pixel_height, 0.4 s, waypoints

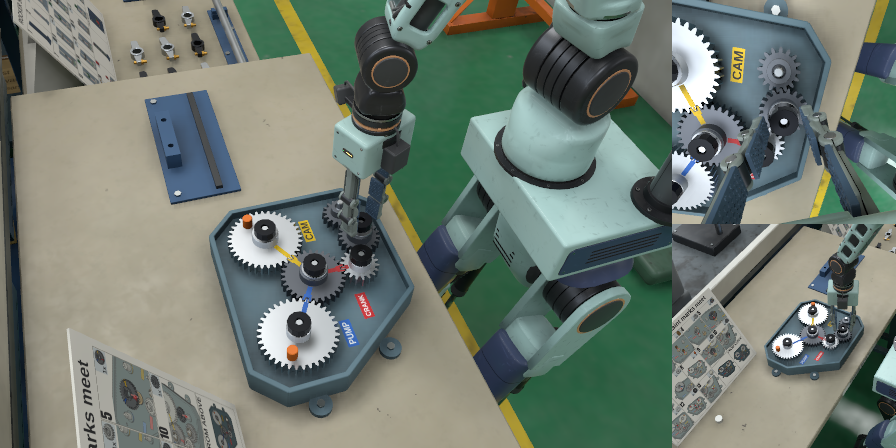R 90 727 653, 0 100 0, 71 -1 70, 40. Base. Camera 828, 5 75 65, 100 -7 0

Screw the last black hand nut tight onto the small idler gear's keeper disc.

R361212101500500500478
